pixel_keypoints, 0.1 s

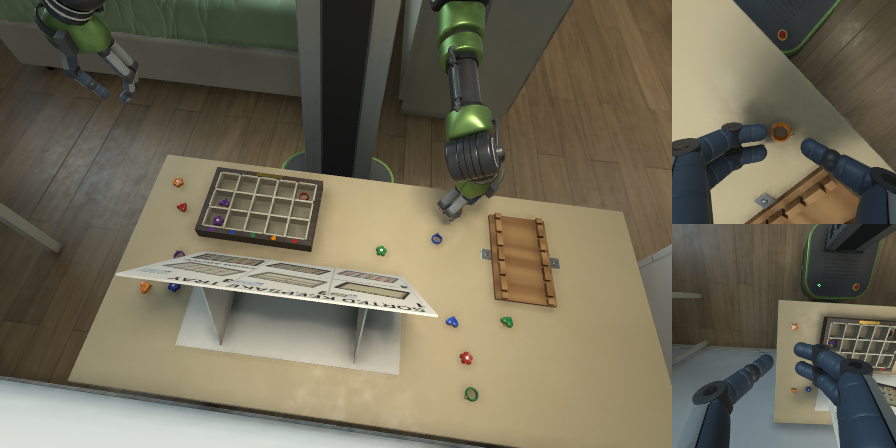R -394 -237 656, -3 48 88, 100 0 4, 22, tips 0 -20 146, 12 19 146, -12 19 146. L 283 -36 842, -3 48 88, 86 -44 27, 32, tips 0 25 130, 12 -24 131, -12 -24 131. Base. Camera 730, 3 -48 -88

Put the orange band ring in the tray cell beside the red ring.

R239204499264299499291300500t500501500i500500500m500500500 L639433513627473510614485512t500495500i500505500m500506500 B500500500
